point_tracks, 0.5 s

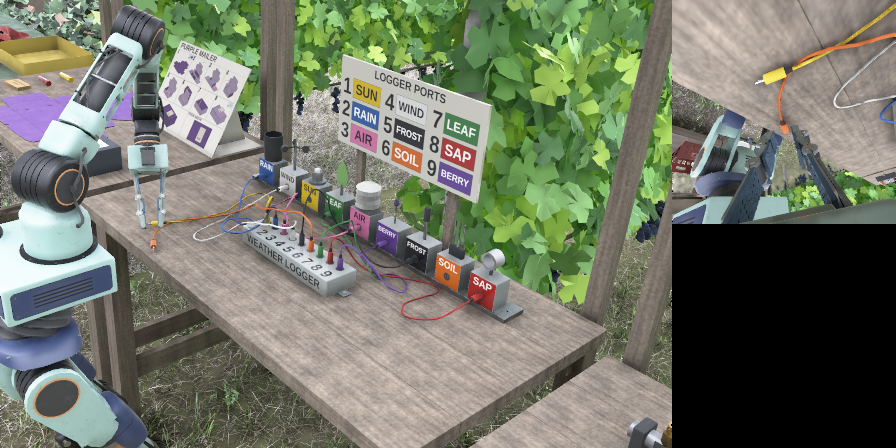R -454 -11 1878, 9 99 -13, 97 -6 22, 28. Base. Camera 922, 5 -89 -45
0: (148.1, 170.8, 1.894)
1: (140.8, 219.1, 1.873)
2: (160.7, 218.0, 1.884)
base: (0.000, 0.000, 0.000)

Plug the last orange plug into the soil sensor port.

0: (149.1, 185.7, 1.888)
1: (141.8, 234.3, 1.868)
2: (161.7, 233.1, 1.878)
